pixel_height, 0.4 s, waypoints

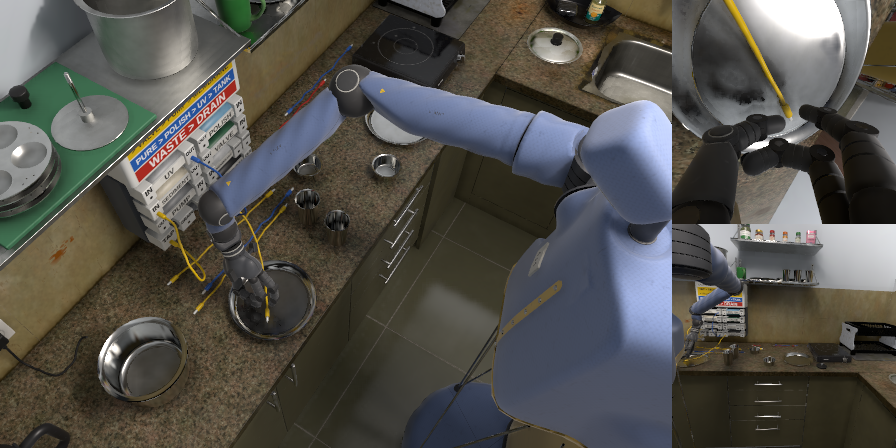R -206 1456 704, 30 87 -38, 85 -43 -30, 0, tips 0 -10 169, 15 29 178, -15 -26 119. Base. Camera 1502, 0 83 55, 100 0 0

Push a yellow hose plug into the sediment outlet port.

R259302044500500501500t500500499i500499501m500500500 B500500500
